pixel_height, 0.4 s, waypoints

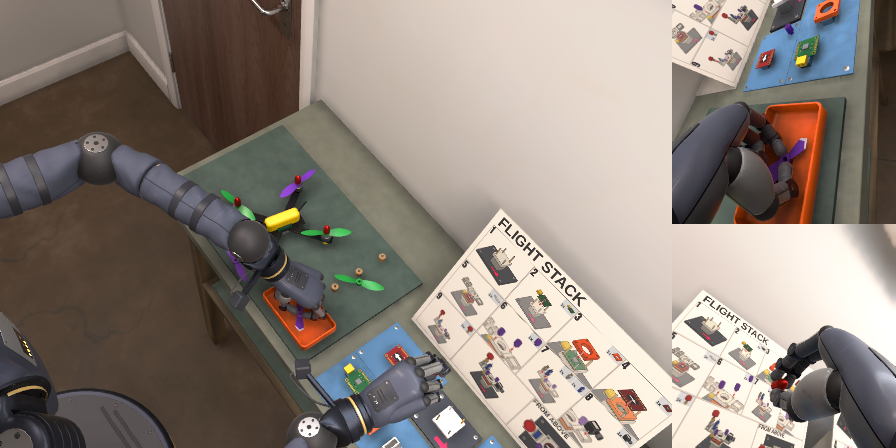R 217 1038 397, 74 55 37, 49 -83 25, 5, tips 14 36 124, 23 56 125, 6 56 125, -10 43 56, -22 42 51. L 8 1235 582, 0 100 0, -96 0 28, 2, tips 17 -34 107, 18 -57 109, 7 -45 63, -10 -43 56, -22 -42 50. Camera 1246, 5 84 54, 100 -6 0

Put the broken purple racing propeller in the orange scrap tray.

R433371208500500500495t500507497i499497499m501497498r500500500l501499501 L301312017500500500509t500505500i499492499m500501504r500502502l501501503
